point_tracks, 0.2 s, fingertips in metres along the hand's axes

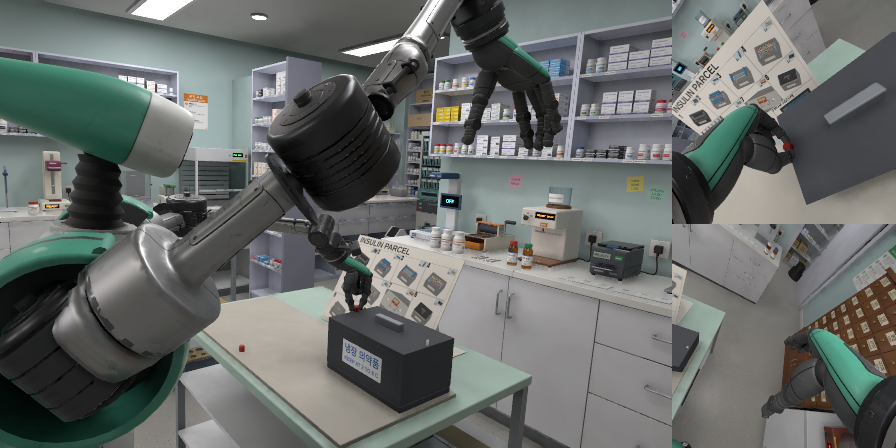R 239 -123 658, -5 99 15, 92 -1 38, 96, tips 15 -12 123, 21 106 124, 4 106 125, -13 107 122, -28 104 102. L 51 202 1138, -4 99 15, -79 6 -61, 3, tips 15 -33 124, 16 -59 126, 7 -43 71, -10 -40 63, -21 -39 56. Base. Camera 523, 4 -99 -15
0: (509.3, 50.9, 0.641)
1: (468.1, 135.4, 0.636)
2: (531.4, 140.0, 0.681)
3 thumb: (0.015, -0.012, 0.123)
4 index: (0.021, 0.106, 0.124)
5 middle: (0.004, 0.106, 0.125)
6 ring: (-0.013, 0.107, 0.122)
7 little: (-0.028, 0.104, 0.102)
10: (357.9, 257.2, 1.120)
11: (352.0, 305.0, 1.131)
12: (359.1, 303.5, 1.145)
13 thumb: (0.015, -0.033, 0.124)
14 index: (0.016, -0.059, 0.126)
15 middle: (0.007, -0.043, 0.071)
16 ring: (-0.010, -0.040, 0.063)
17 little: (-0.021, -0.039, 0.056)
base: (0.000, 0.000, 0.000)

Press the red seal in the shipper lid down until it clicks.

0: (509.3, 50.8, 0.641)
1: (468.0, 135.4, 0.636)
2: (531.4, 140.0, 0.680)
10: (357.9, 256.8, 1.119)
11: (352.5, 304.6, 1.131)
12: (358.6, 303.3, 1.143)
13 thumb: (0.015, -0.039, 0.123)
14 index: (0.017, -0.053, 0.124)
15 middle: (0.007, -0.043, 0.069)
16 ring: (-0.010, -0.040, 0.060)
17 little: (-0.021, -0.040, 0.055)
